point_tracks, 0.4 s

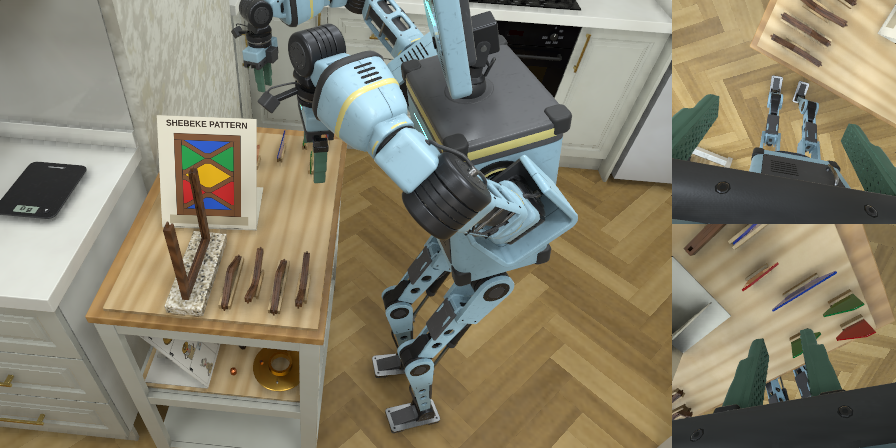R -204 -400 1486, 2 72 69, 41 -64 66, 30. L -41 -127 964, -5 70 71, -19 -71 68, 110. Base. Camera 1919, 4 -70 -71
0: (258.9, 42.8, 1.403)
1: (259.4, 87.2, 1.469)
2: (268.1, 79.2, 1.502)
10: (314.7, 98.3, 0.878)
11: (307.9, 134.0, 1.008)
12: (319.0, 177.2, 0.919)
base: (0.000, 0.000, 0.000)

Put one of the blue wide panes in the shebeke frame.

0: (261.0, 54.3, 1.444)
1: (266.1, 96.7, 1.513)
2: (266.1, 87.6, 1.547)
10: (314.7, 98.2, 0.878)
11: (307.9, 134.0, 1.008)
12: (319.0, 177.2, 0.919)
